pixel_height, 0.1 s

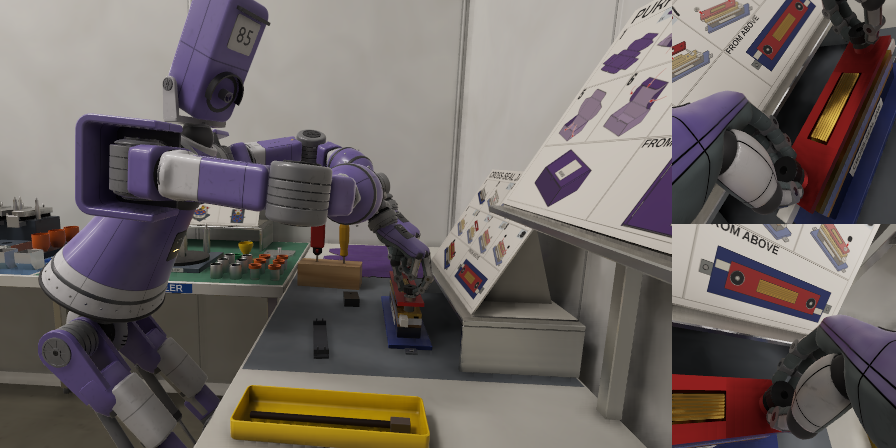R 163 264 823, 1 100 1, 83 0 -55, 20, tips 14 30 124, 23 64 125, 6 65 125, -10 42 56. L 175 265 1022, 0 100 0, -77 0 64, 20, tips 16 -30 124, 24 -65 125, 5 -64 124, -10 -43 56. Base. Camera 382, 0 16 99, 100 -2 0

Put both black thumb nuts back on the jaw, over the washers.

R409287117499536501485t504520494i499491498m501491496r500500500 L400263117500534500485t501482494i499508498m501508497r500500500 B500500500
